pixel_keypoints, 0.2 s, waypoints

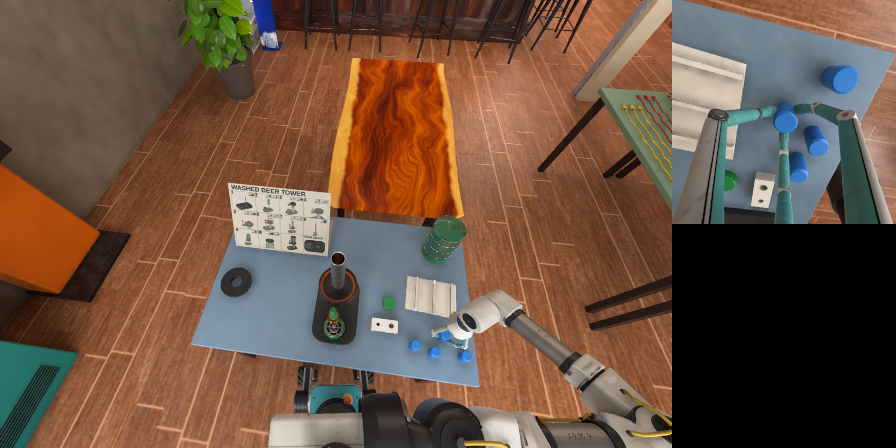R 399 408 1014, 0 53 85, -44 76 -48, 29, tips 0 -19 199, 19 11 199, -19 11 199. Base. Camera 1114, -1 -53 -85

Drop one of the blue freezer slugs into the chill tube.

R619650478608654477606668483t500516495i479487492m520489493 B500500500
